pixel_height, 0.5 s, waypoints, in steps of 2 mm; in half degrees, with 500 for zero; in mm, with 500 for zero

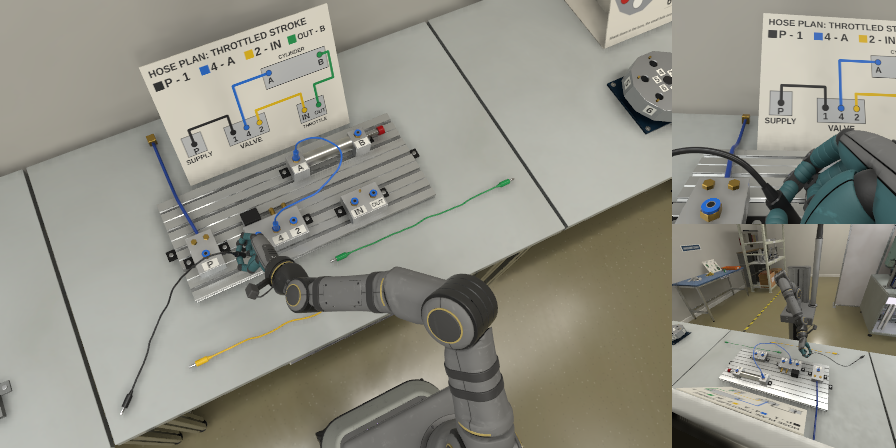R -156 1099 378, -70 71 5, -6 -13 99, 1, tips 15 29 90, 16 48 92, 6 38 53. Camera 2048, 4 92 38, 100 -4 0

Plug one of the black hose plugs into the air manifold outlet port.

R205247477492515547499t501513494i503485490m500499500
